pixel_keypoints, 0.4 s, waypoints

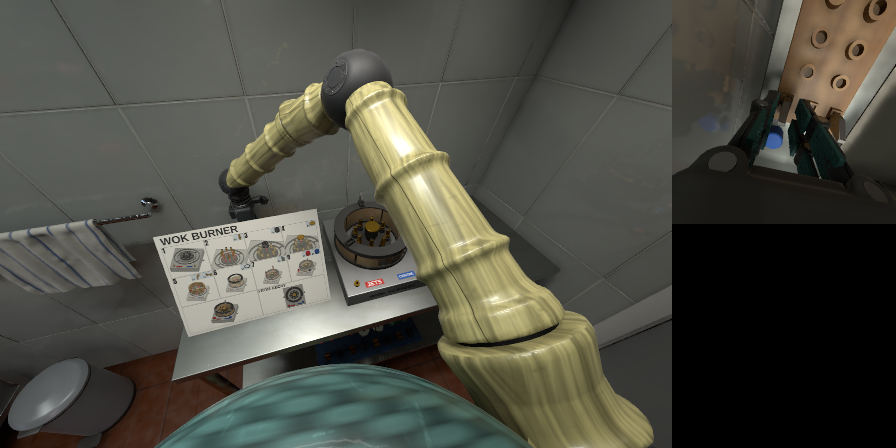R -317 28 860, -2 68 73, 28 71 -65, 24. Base. Camera 680, 0 -72 -69

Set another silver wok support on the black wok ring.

R410484523419510521419523521 B500500500
